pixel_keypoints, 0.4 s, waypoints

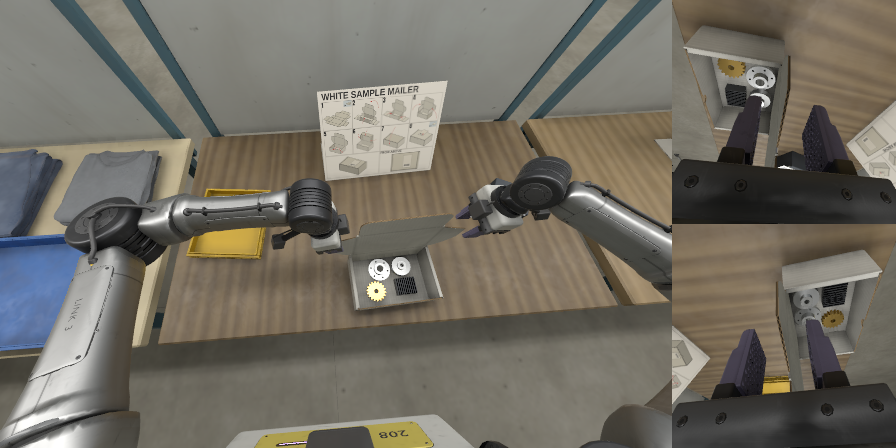R 326 1 550, -21 42 88, 12 91 -41, 40. L -6 37 535, 21 38 90, -11 -91 41, 40. Base. Head -4 66. Camera 734, 0 -41 -91

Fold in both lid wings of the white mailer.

R660475569618498548623519565 L488502573499516550501538567 B500500500
